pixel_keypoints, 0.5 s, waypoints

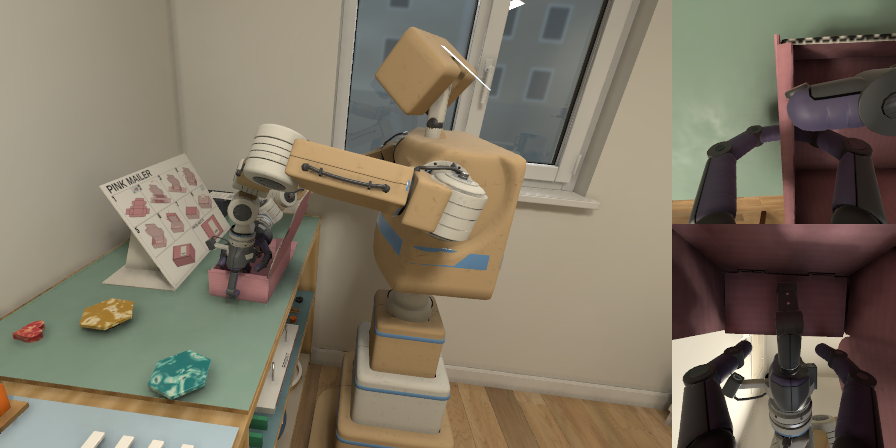R -236 99 844, -14 58 -81, 99 12 -8, 75, tips 0 -46 146, 0 45 148. L -246 177 857, -17 91 37, 12 -36 93, 4, tips 0 13 129, 0 -7 130. Base. Camera 530, 8 -92 -37

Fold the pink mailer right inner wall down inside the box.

R420522503388562503420569504t500504500i500495499 L405541498402600496401606504t500484489i500527475 B500500500
